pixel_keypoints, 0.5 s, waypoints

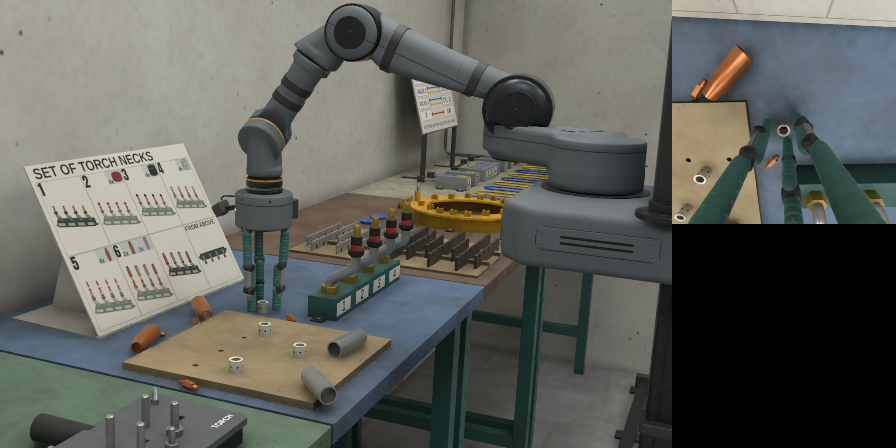R -131 137 1586, -3 98 21, -30 -21 93, 36. Base. Camera 475, 3 -98 -21

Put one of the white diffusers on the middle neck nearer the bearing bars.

R427517500429619507424610494 B500500500
